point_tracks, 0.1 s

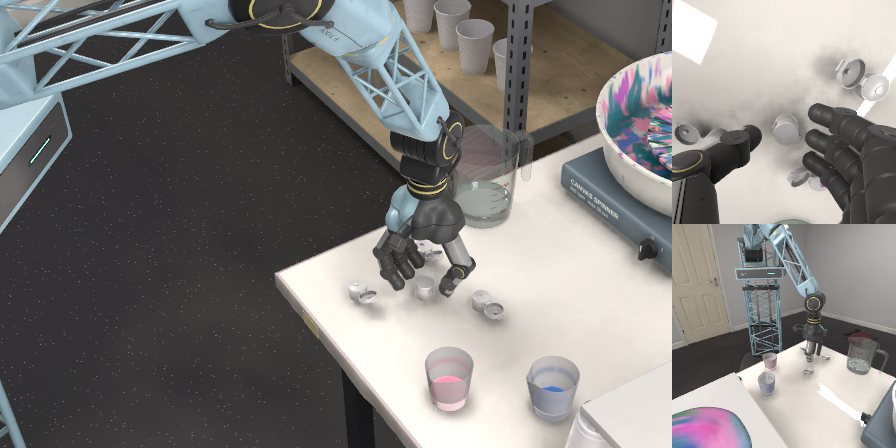R 144 82 1731, 5 76 64, -82 -34 46, 47, tips 0 -37 176, 30 34 178, 0 34 178, -30 34 178. Camera 1232, -6 -76 -65
0: (425.9, 216.4, 1.654)
1: (444.1, 282.2, 1.716)
2: (407.7, 267.0, 1.747)
3: (0.000, -0.037, 0.176)
4: (0.030, 0.034, 0.178)
5: (0.000, 0.034, 0.178)
6: (-0.030, 0.034, 0.178)

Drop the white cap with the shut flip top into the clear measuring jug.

0: (425.9, 222.7, 1.662)
1: (442.3, 287.0, 1.726)
2: (410.0, 273.6, 1.753)
3: (0.000, -0.031, 0.176)
4: (0.030, 0.029, 0.178)
5: (0.000, 0.029, 0.178)
6: (-0.030, 0.029, 0.178)
